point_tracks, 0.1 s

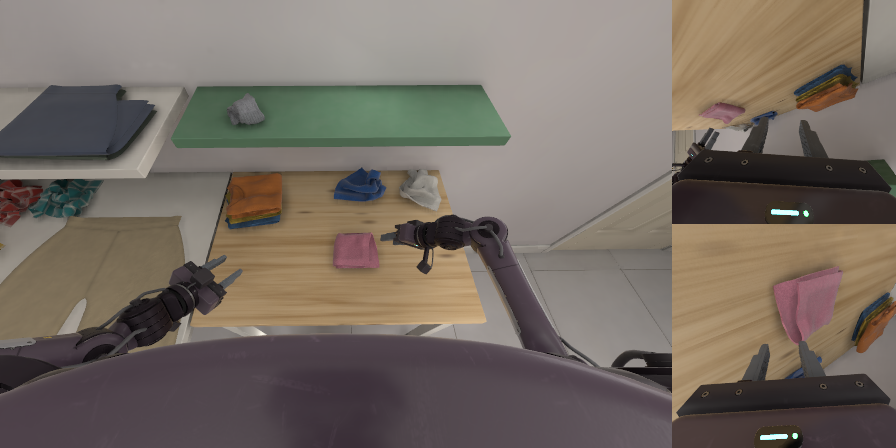R 170 49 766, -50 14 85, -85 -27 -46, 42. L -273 110 631, 35 -33 88, -77 -63 7, 44. Base. Head 0 58. Camera 747, 0 -53 -85
0: (420.4, 235.3, 0.663)
1: (396.8, 241.2, 0.780)
2: (382.0, 236.4, 0.752)
10: (187.4, 293.0, 0.525)
11: (219.1, 258.0, 0.633)
12: (237.6, 274.1, 0.629)
base: (0.000, 0.000, 0.000)
head: (-0.001, 1.013)

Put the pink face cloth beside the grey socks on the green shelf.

0: (420.1, 235.0, 0.662)
1: (396.2, 241.2, 0.778)
2: (382.2, 237.9, 0.751)
